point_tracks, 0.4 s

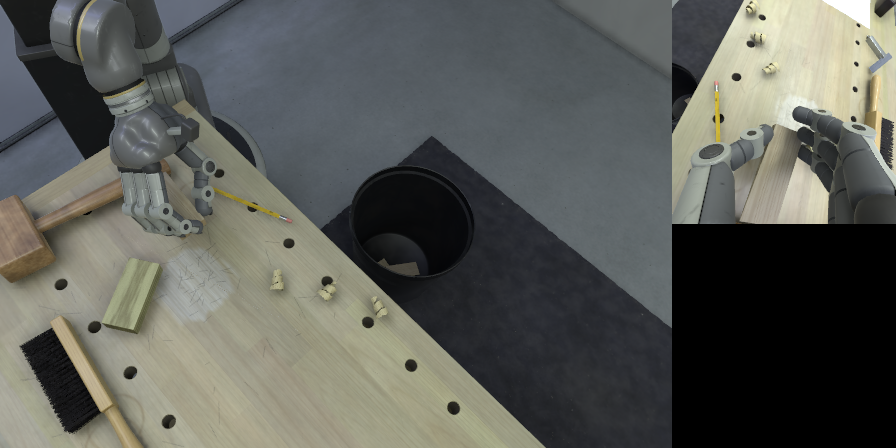R -224 -16 790, 29 81 50, -52 58 -63, 31, tips 0 -26 175, 30 19 175, 0 28 178, -30 30 178. Camera 1664, 7 -46 -89
0: (152.1, 142.8, 0.730)
1: (200.4, 203.4, 0.806)
2: (177.0, 222.2, 0.774)
3: (0.000, -0.026, 0.175)
4: (0.030, 0.019, 0.175)
5: (0.000, 0.028, 0.178)
6: (-0.030, 0.030, 0.178)

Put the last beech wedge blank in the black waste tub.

0: (182.7, 131.0, 0.740)
1: (224.4, 194.6, 0.811)
2: (208.9, 207.5, 0.788)
3: (0.000, -0.013, 0.171)
4: (0.030, 0.020, 0.176)
5: (0.000, 0.018, 0.176)
6: (-0.030, 0.015, 0.174)
